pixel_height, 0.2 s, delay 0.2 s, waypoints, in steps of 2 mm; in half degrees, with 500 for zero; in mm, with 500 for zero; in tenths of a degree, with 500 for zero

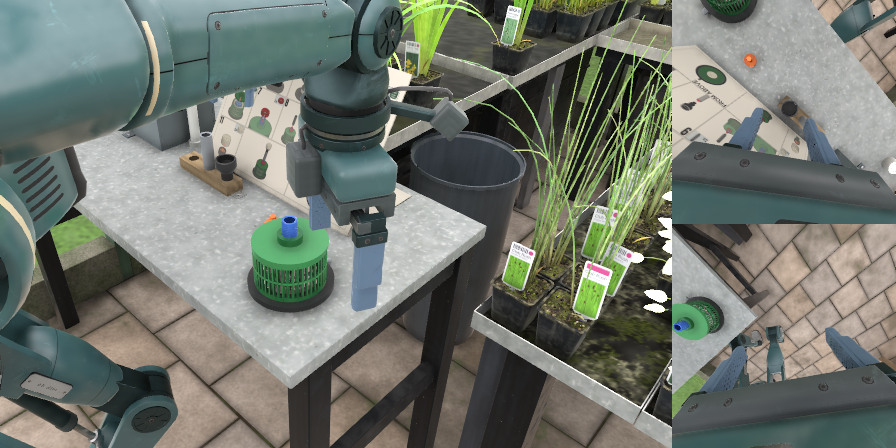R 12 332 417, 0 100 0, 33 0 -94, 110. L -179 431 985, -6 97 -24, -98 -1 22, 58. Base. Camera 1409, 1 58 81, 100 -2 0

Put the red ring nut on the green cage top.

R339252538 L230097489500501500500 B492538497
